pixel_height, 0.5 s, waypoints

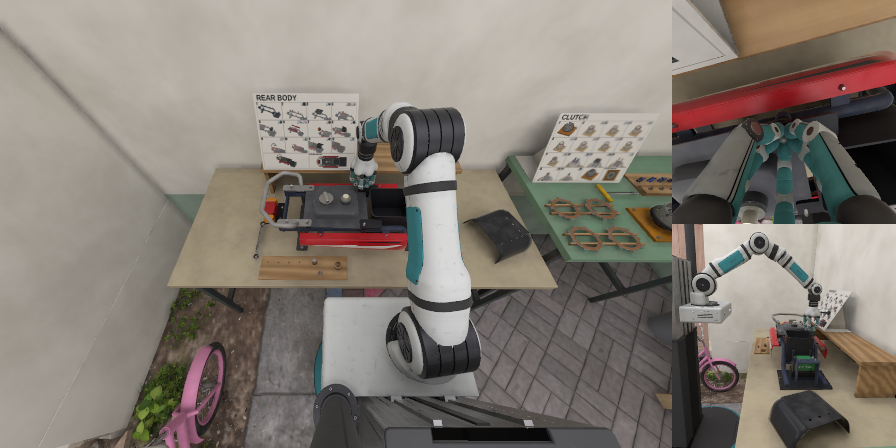R 111 713 664, 0 100 0, 38 0 -92, 7, tips 0 -12 146, 11 -3 147, 6 9 147, -6 10 146, -12 -3 147. Base. Head 0 57. Camera 906, 0 84 54, 100 0 0

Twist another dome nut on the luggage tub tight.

R361183195500500500502t500499500i501500500m500501500r499500500l498500500 B500500500
